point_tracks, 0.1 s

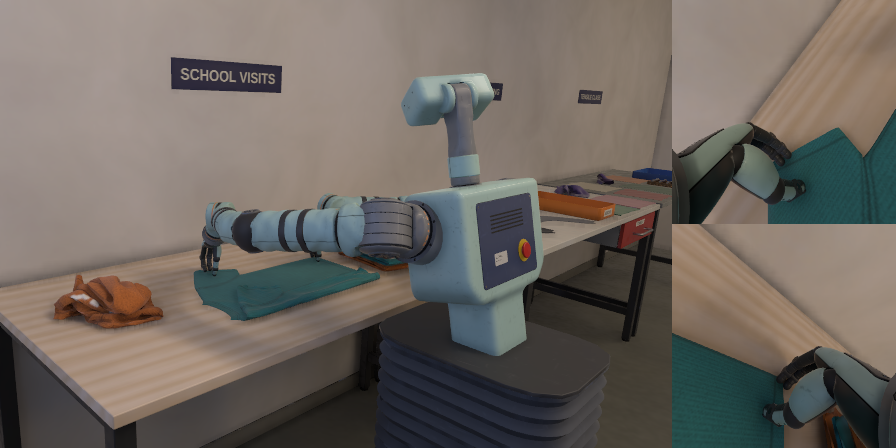R -64 100 1787, -5 97 24, -34 -24 91, 30, tips 12 18 104, 17 60 105, 4 61 105. L -351 129 1606, -5 97 24, 56 23 -80, 30, tips 13 -18 105, 17 -61 105, 3 -60 105. Base. Camera 1336, 5 -97 -24
0: (316.5, 217.8, 1.758)
1: (317.2, 257.4, 1.764)
2: (312.3, 252.8, 1.809)
3: (0.012, 0.018, 0.104)
4: (0.017, 0.060, 0.105)
5: (0.004, 0.061, 0.105)
10: (210.3, 227.6, 1.577)
11: (213.8, 271.5, 1.586)
12: (206.9, 266.4, 1.626)
13: (0.013, -0.018, 0.105)
14: (0.017, -0.061, 0.105)
15: (0.003, -0.060, 0.105)
base: (0.000, 0.000, 0.000)

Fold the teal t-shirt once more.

0: (316.4, 218.5, 1.759)
1: (316.9, 257.8, 1.767)
2: (312.5, 253.7, 1.807)
3: (0.012, 0.022, 0.104)
4: (0.017, 0.057, 0.105)
5: (0.004, 0.058, 0.105)
10: (210.3, 228.3, 1.578)
11: (213.4, 271.8, 1.589)
12: (207.4, 267.4, 1.623)
13: (0.013, -0.023, 0.105)
14: (0.017, -0.058, 0.105)
15: (0.003, -0.057, 0.105)
